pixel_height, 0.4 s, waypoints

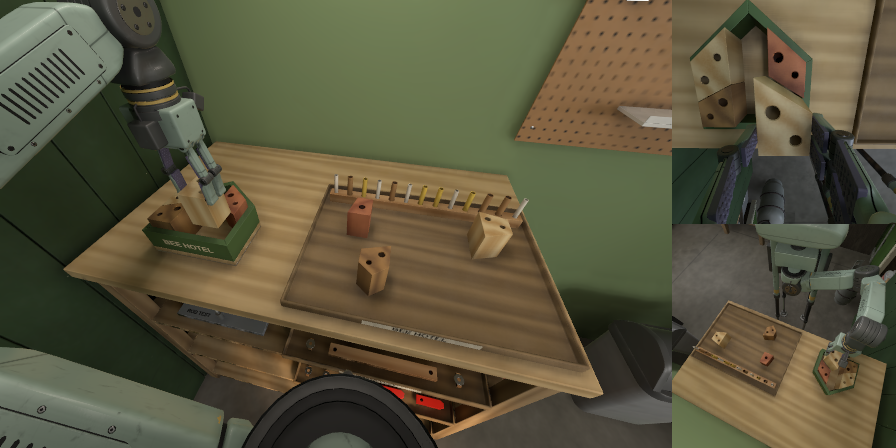R -251 276 370, 0 100 0, 98 -1 -22, 55. Base. Head 2 45. Camera 451, 0 70 71, 100 0 0

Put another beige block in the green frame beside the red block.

R201198151500500500491 B500500500
